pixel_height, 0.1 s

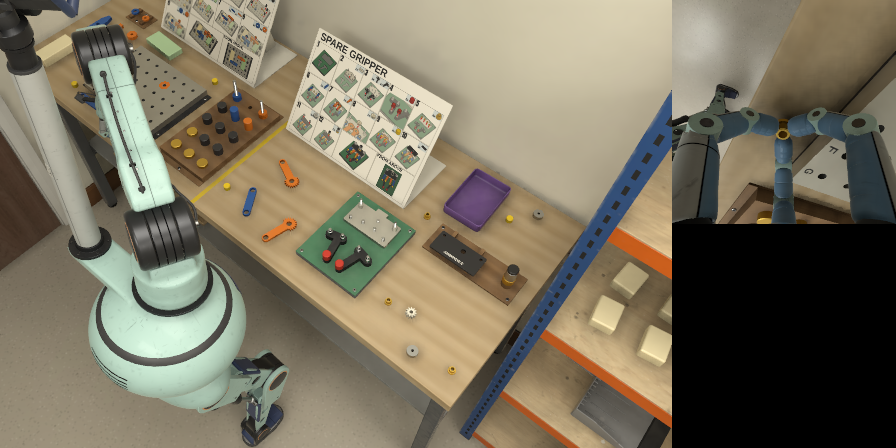R -589 1313 1177, 1 100 -1, 65 0 76, 12, tips 0 -14 133, 11 6 133, -12 7 133. Base. Camera 1322, 0 83 55, 100 0 0

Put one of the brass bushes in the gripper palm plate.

R119121053500500500488t500506496i493496494m508496494 B500500500
